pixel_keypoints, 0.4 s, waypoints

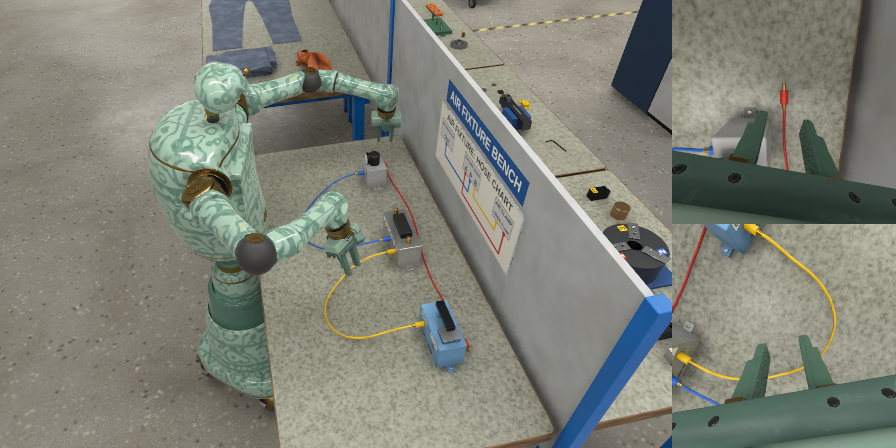R 47 123 1454, 29 81 52, -57 58 -58, 34. L 195 -342 2011, 3 63 78, 100 0 -4, 37. Base. Camera 1281, -3 -73 -69

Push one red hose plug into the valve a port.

R503513500520553500510571500 L548361529554395528540395527 B500500500
